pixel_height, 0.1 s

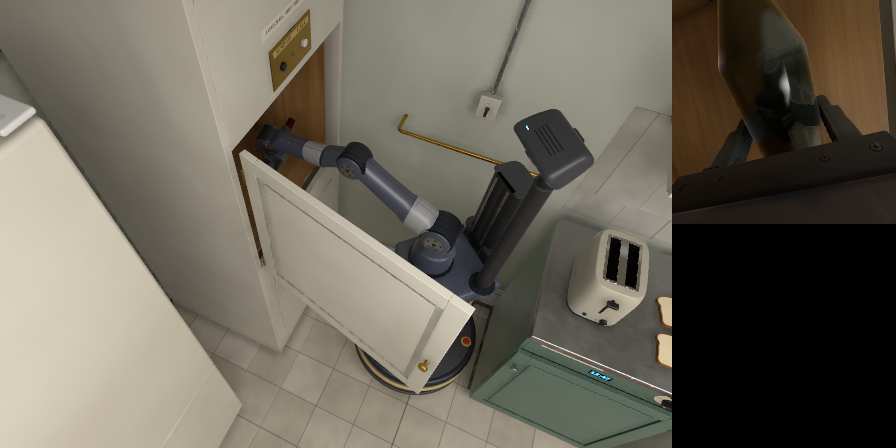R -231 1298 1209, -6 92 40, 92 20 -33, 73. Camera 1389, 1 82 57, 100 -1 0

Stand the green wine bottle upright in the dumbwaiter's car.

R272153109517499493490
